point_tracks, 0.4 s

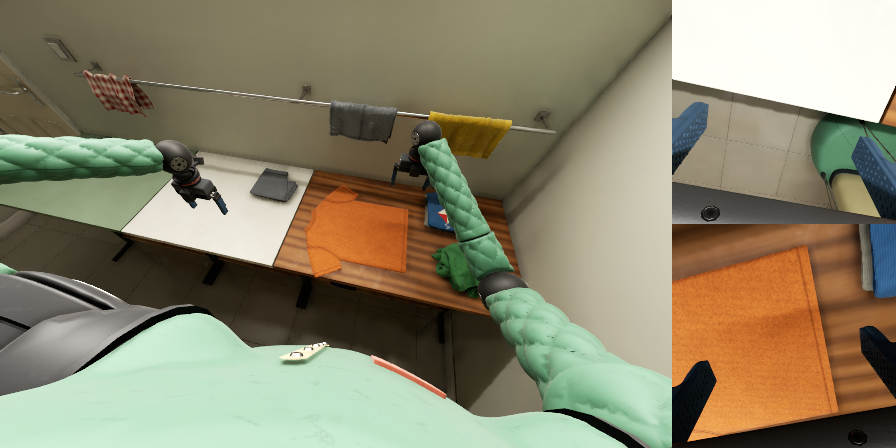R 281 -153 867, 0 59 81, 97 19 -14, 110. L -439 -57 774, 0 59 81, 97 19 -14, 110. Base. Camera 826, 0 -59 -81
0: (416.7, 158.0, 0.770)
1: (390.7, 180.7, 0.876)
2: (424.8, 186.4, 0.857)
10: (189.5, 180.6, 0.677)
11: (224.7, 209.9, 0.764)
12: (191.1, 203.1, 0.783)
base: (0.000, 0.000, 0.000)

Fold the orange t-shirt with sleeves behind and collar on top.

0: (416.2, 158.9, 0.774)
1: (390.8, 181.4, 0.880)
2: (423.8, 186.9, 0.862)
10: (196.9, 179.8, 0.686)
11: (230.5, 208.4, 0.775)
12: (198.1, 201.9, 0.792)
